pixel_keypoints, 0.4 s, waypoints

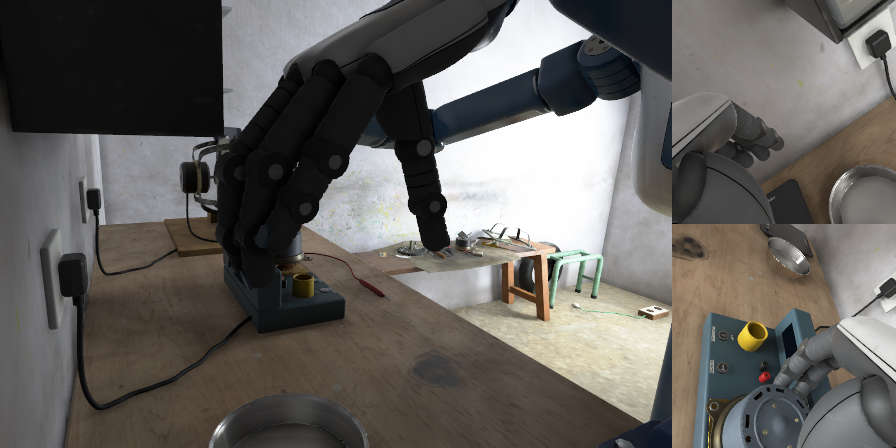R -117 21 881, -5 97 23, -6 22 -97, 91, tips 21 5 177, 34 119 178, 9 117 178, -14 61 80, -31 60 72. L 11 12 328, -4 97 22, 89 -7 44, 136, tips 21 15 175, 30 -148 177, 6 -149 178, -18 -150 173, -40 -147 146. Camera 1215, 4 -97 -22

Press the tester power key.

R452391468455473480444492456t500495500i499512500m500513500r500496511l501496511 L520275500
